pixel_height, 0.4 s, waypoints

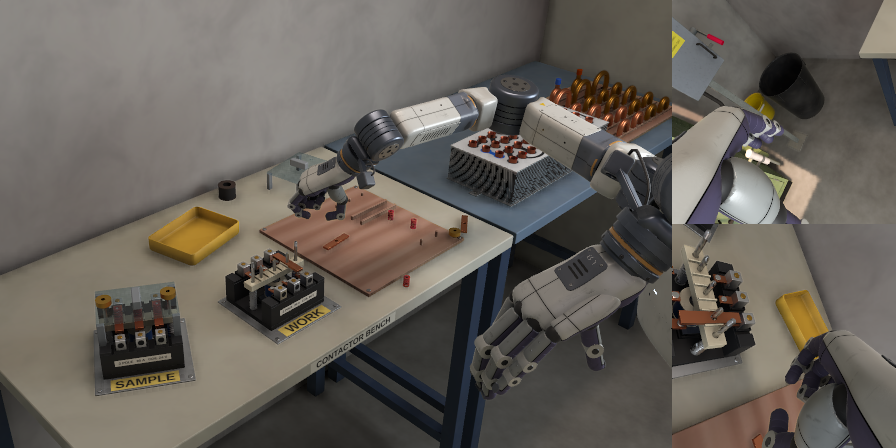R -11 800 1350, 0 98 17, -100 -1 5, 15, tips 17 26 106, 17 68 107, 6 43 74, -10 40 66, -22 39 60. L 212 514 602, 0 100 0, 99 0 17, 96, tips 15 12 123, 21 -106 124, 4 -106 125, -13 -107 122, -28 -104 102. Base. Camera 904, 2 51 86, 100 -3 0

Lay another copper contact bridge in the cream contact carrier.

R329225055506554499500t500500500i500500500m500500500r500500500l500500499 L538364390 B500500500
